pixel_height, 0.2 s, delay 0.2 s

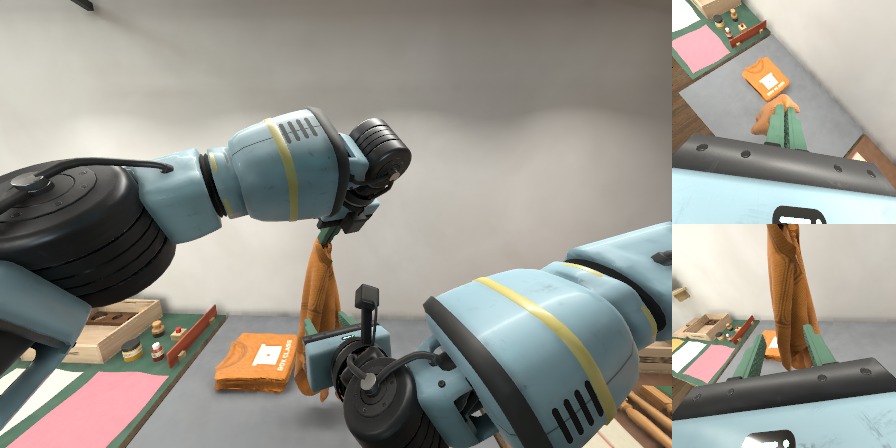R -17 265 341, -33 24 91, 94 1 34, 53. L -21 137 439, -38 75 55, 82 -1 57, 3. Base. Head 3 14. Camera 674, 0 24 97, 100 0 0

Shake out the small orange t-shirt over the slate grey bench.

R320322409498504499500 L325236537500500500502 B500500500 E500501
